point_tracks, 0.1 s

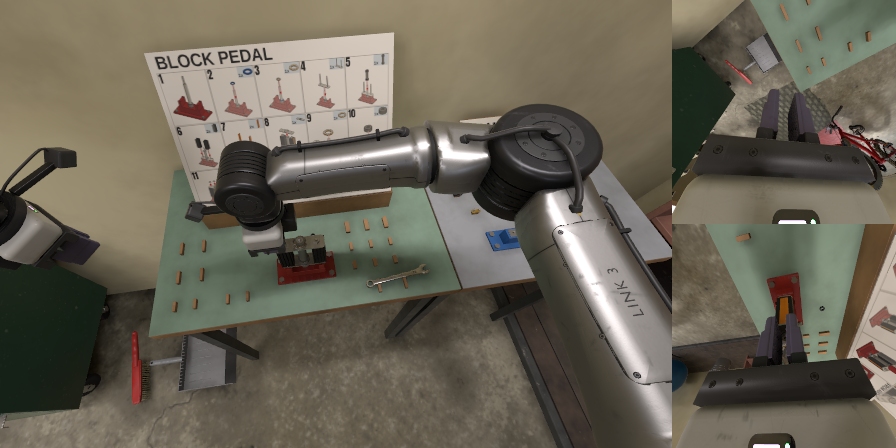R -110 32 520, 0 50 87, -14 -86 49, 9. L -387 35 444, 9 36 93, 85 46 -27, 15. Base. Head -8 60. Camera 606, 0 -50 -87
0: (256.6, 203.3, 0.416)
1: (272.8, 248.9, 0.513)
2: (272.1, 234.1, 0.528)
10: (-19.4, 215.1, 0.333)
11: (84.3, 251.8, 0.439)
12: (69.8, 240.6, 0.449)
base: (0.000, 0.000, 0.000)
head: (-0.144, 1.050)

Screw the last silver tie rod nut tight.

0: (258.0, 198.8, 0.421)
1: (269.2, 243.9, 0.518)
2: (276.8, 231.1, 0.531)
10: (-19.1, 215.4, 0.333)
11: (84.2, 251.9, 0.440)
12: (69.7, 240.7, 0.449)
